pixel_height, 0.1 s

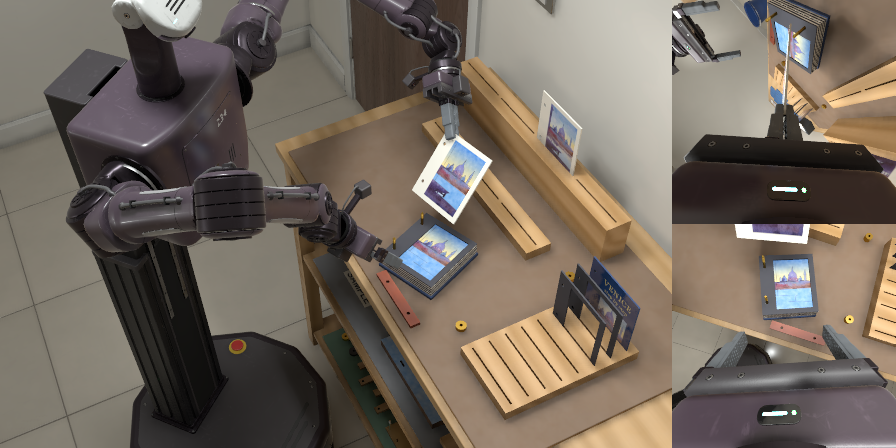R -11 1345 1138, 44 83 35, 72 -9 -68, 110. L 161 1287 1388, 4 47 -88, 63 67 38, 2. Base. Camera 1498, -4 74 67, 100 6 0

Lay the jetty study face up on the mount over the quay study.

R372248153 L446144200490496514498 B500500500
